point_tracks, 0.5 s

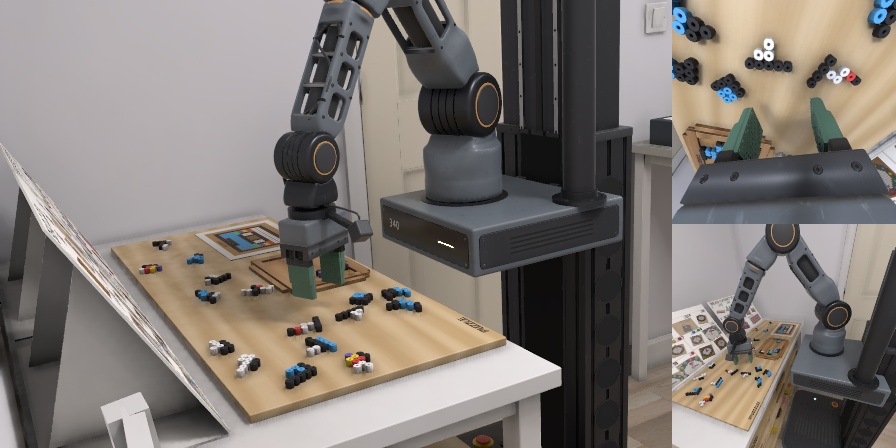R -26 86 1131, 8 96 26, -60 26 -76, 58. Base. Camera 1208, -8 -96 -25
0: (310.2, 202.5, 1.100)
1: (333.5, 273.1, 1.161)
2: (301.0, 289.7, 1.102)
base: (0.000, 0.000, 0.000)

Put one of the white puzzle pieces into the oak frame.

0: (334.6, 224.4, 0.972)
1: (346.1, 301.9, 1.040)
2: (338.2, 324.2, 0.966)
